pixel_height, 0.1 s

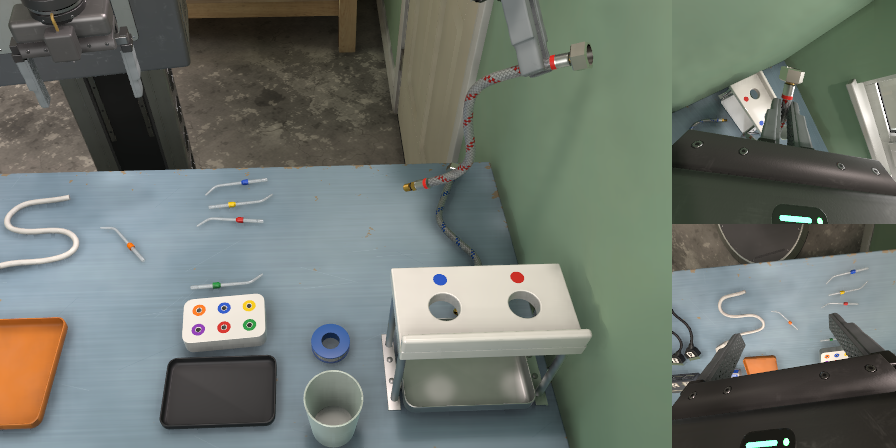R -326 512 646, 0 100 0, 98 0 18, 110. L 187 340 474, 23 60 -77, -63 -51 -59, 9. Camera 741, 0 77 63, 100 0 0

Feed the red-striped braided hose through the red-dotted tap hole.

R089090229500500500500 L554064415495510485491
